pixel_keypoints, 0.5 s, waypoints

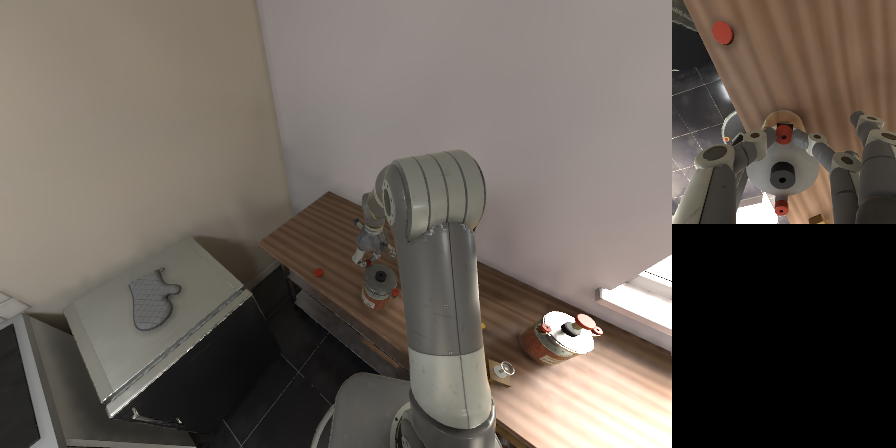R 126 142 869, 0 72 69, 85 -37 38, 18, tips 0 -22 175, 30 95 176, 0 19 177, -30 98 175. Base. Camera 883, 0 -72 -69

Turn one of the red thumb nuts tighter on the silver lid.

R534522499528553506534552493t500527487i500500500m500460478r500497502 B500500500
